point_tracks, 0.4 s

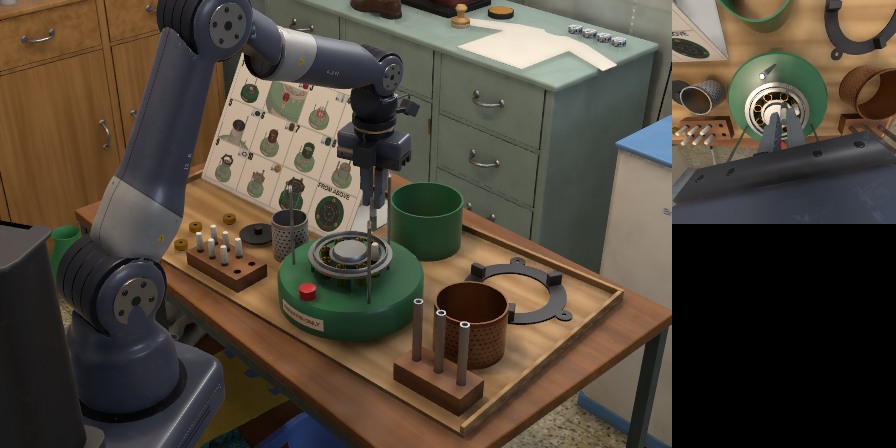R 62 -42 1536, 1 86 51, 88 23 -42, 10. Base. Camera 946, -2 -86 -51
0: (373.1, 131.4, 1.475)
1: (364.4, 195.7, 1.543)
2: (381.0, 199.8, 1.530)
base: (0.000, 0.000, 0.000)

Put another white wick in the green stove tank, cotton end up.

0: (372.7, 147.9, 1.490)
1: (367.5, 211.4, 1.556)
2: (378.5, 214.0, 1.548)
